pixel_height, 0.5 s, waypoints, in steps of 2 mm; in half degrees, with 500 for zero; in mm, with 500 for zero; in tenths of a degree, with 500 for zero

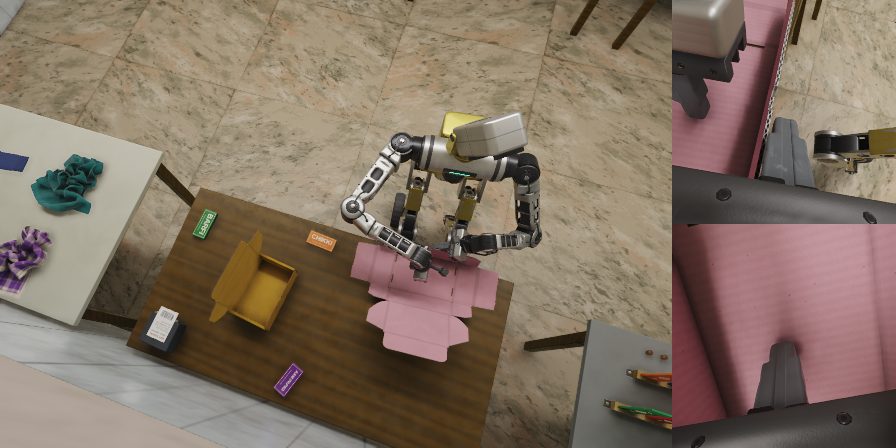R 246 1644 361, 18 98 -4, -23 0 -97, 0. L 296 1602 451, -72 68 13, 24 7 97, 0. Base. Camera 2440, -5 94 33, 100 6 0

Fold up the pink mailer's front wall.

R422271389504500500500 L448259420508500500500 B500500500
